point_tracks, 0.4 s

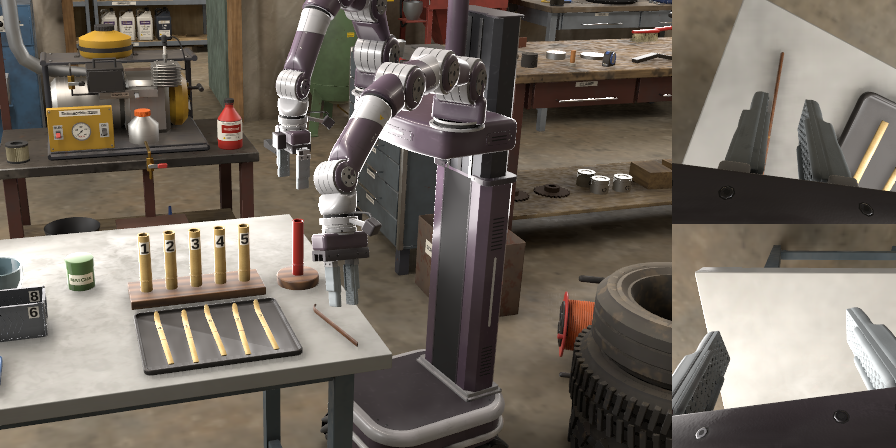R -103 -111 2045, -2 93 36, 47 32 -82, 94. L 14 138 1572, 6 100 1, -85 6 -52, 26. Camera 1584, 2 -93 -36
0: (292.0, 127.9, 2.002)
1: (281.9, 170.1, 2.092)
2: (302.4, 183.4, 1.999)
10: (338.5, 233.1, 1.570)
11: (332.0, 299.4, 1.560)
12: (353.2, 296.7, 1.583)

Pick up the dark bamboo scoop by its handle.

0: (292.0, 127.8, 2.003)
1: (282.0, 170.0, 2.092)
2: (302.5, 183.3, 1.999)
10: (339.7, 258.3, 1.585)
11: (333.1, 324.1, 1.573)
12: (354.1, 321.2, 1.597)
